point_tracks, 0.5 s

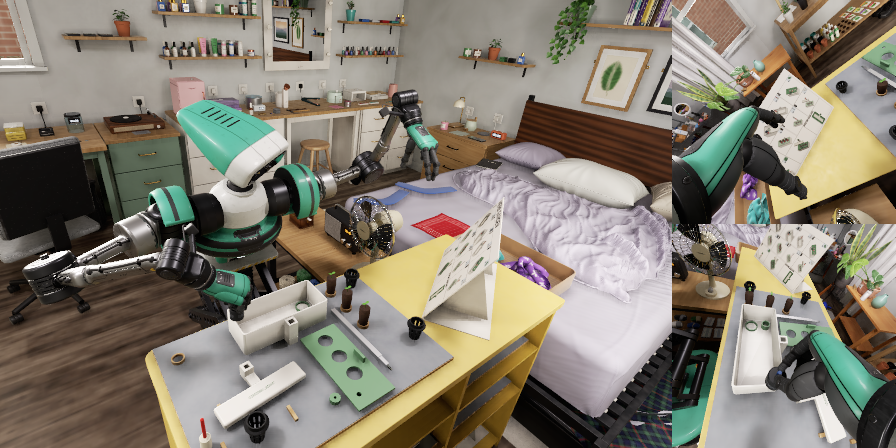R -236 188 914, -11 69 72, 98 -3 18, 0, tips 15 36 123, 16 56 124, 7 44 66, -10 42 59, -22 41 54. L 251 -167 1199, -6 88 48, -59 -42 69, 96, tips 15 12 123, 24 -105 124, 6 -106 125, -10 -40 66, -21 -39 59. Base. Camera 1583, 6 -88 -48
0: (231.6, 272.1, 0.828)
1: (231.3, 302.5, 0.912)
2: (239.9, 301.9, 0.916)
3: (0.015, 0.036, 0.123)
4: (0.016, 0.056, 0.124)
5: (0.007, 0.044, 0.066)
6: (-0.010, 0.042, 0.059)
7: (-0.022, 0.041, 0.054)
10: (422.0, 131.3, 1.141)
11: (402.3, 163.6, 1.239)
12: (429.8, 175.7, 1.159)
13: (0.015, 0.012, 0.123)
14: (0.024, -0.105, 0.124)
15: (0.006, -0.106, 0.125)
16: (-0.010, -0.040, 0.066)
17: (-0.021, -0.039, 0.059)
base: (0.000, 0.000, 0.000)

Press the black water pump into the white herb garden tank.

0: (271.4, 251.5, 0.903)
1: (270.5, 280.8, 0.990)
2: (278.3, 281.0, 0.991)
3: (0.016, 0.045, 0.121)
4: (0.018, 0.049, 0.122)
5: (0.007, 0.044, 0.064)
6: (-0.010, 0.042, 0.058)
7: (-0.022, 0.042, 0.052)
10: (422.0, 131.3, 1.141)
11: (402.3, 163.7, 1.239)
12: (429.8, 175.7, 1.159)
14: (0.023, -0.106, 0.124)
17: (-0.021, -0.039, 0.060)
